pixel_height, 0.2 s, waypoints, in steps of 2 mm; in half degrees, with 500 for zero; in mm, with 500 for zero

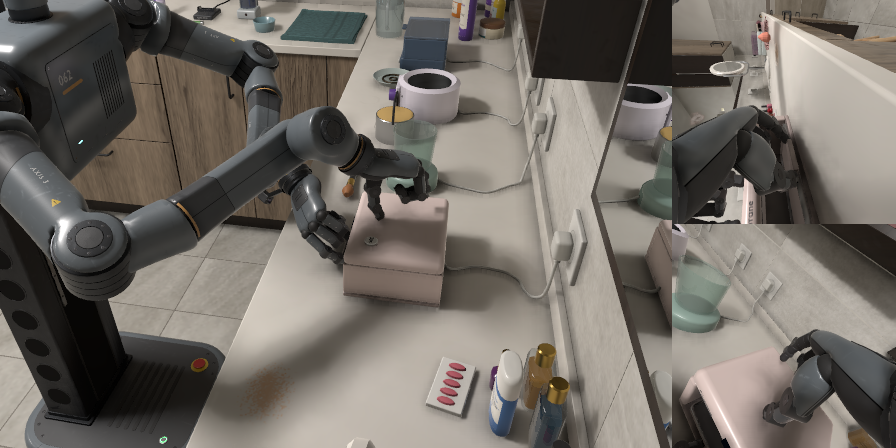R 108 570 837, 22 97 6, 94 -23 26, 46, tips 17 4 123, 27 89 124, 6 44 75, -13 40 67. L 11 656 831, 78 62 -14, 9 12 99, 25, tips 15 -18 123, 26 -76 125, 6 -44 71, -13 -40 63. Camera 1524, -1 59 81, 100 1 0

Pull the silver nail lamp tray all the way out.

R402206474500500500503t500498500i500500500m500500500r500500501 L336244433500500500479t504475495i497529492m500500497r500500498
